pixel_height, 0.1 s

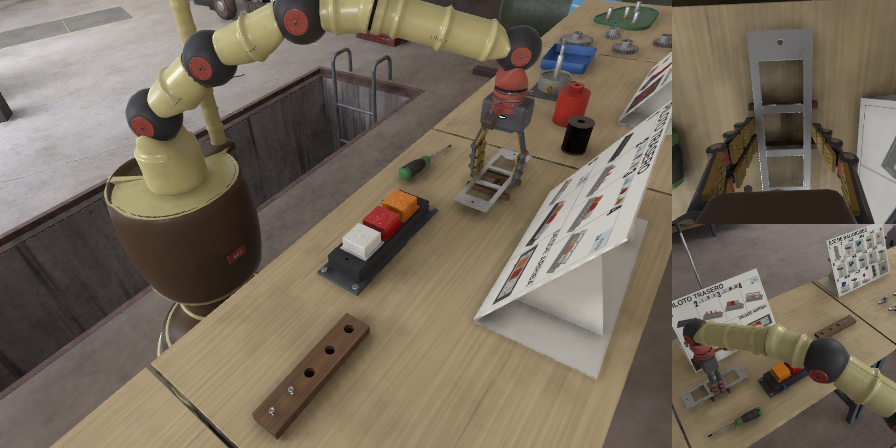R 317 589 836, 0 100 0, 78 0 -63, 75. Base. Camera 628, -5 65 76, 100 8 0

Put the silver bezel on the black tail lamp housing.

R490161074500500500490 B500500500
